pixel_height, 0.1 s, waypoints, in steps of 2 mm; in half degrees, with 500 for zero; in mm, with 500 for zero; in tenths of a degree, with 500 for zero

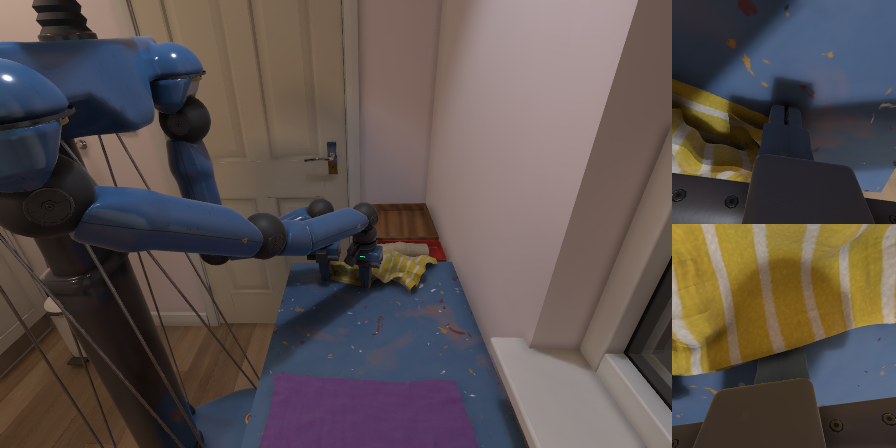R 58 670 843, 1 100 0, 94 -1 -35, 2. L -64 669 878, 0 100 0, -99 0 15, 2. Base. Camera 1504, -2 48 87, 100 5 0

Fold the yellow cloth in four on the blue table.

R364273432500500500501 L324266433500501500501 B500500500
